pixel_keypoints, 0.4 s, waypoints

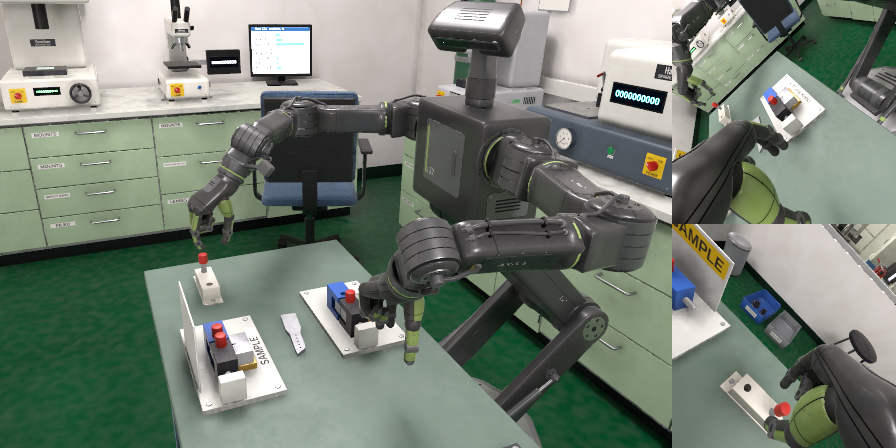R -258 37 1165, -2 92 39, -81 21 -54, 22, tips 15 21 125, 15 73 125, 7 43 74, -10 40 66, -21 39 59. L 91 169 830, -1 92 40, 29 38 -88, 77, tips 15 -1 124, 24 -92 126, 6 -93 125, -10 -40 66, -22 -39 59. Base. Camera 611, 2 -92 -40

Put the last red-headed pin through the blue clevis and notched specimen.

R360442514373518513354525513t500499500i500500500m500500500r500500500l501500499 L564560500573696498546640502t500501500i500500500m500500500r500500500l500500500 B500500500
